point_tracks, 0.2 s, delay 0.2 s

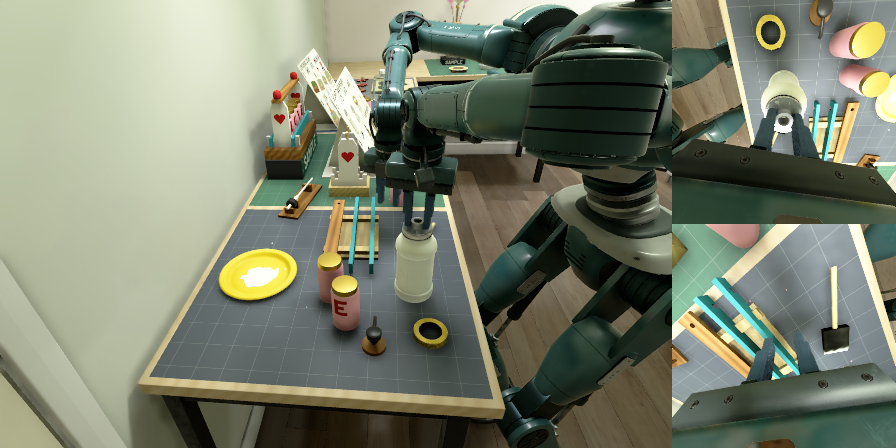R 128 -60 942, 5 84 54, 88 22 -43, 28. L 149 -7 707, 7 81 58, -93 -16 33, 23. Base. Camera 1316, -5 -84 -54
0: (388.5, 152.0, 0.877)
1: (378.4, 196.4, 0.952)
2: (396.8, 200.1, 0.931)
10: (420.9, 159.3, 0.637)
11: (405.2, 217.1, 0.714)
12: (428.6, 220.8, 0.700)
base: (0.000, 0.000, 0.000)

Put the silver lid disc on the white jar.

0: (388.5, 152.0, 0.877)
1: (378.4, 196.4, 0.952)
2: (396.7, 200.1, 0.931)
10: (422.2, 158.9, 0.644)
11: (411.6, 218.7, 0.713)
12: (422.5, 220.4, 0.706)
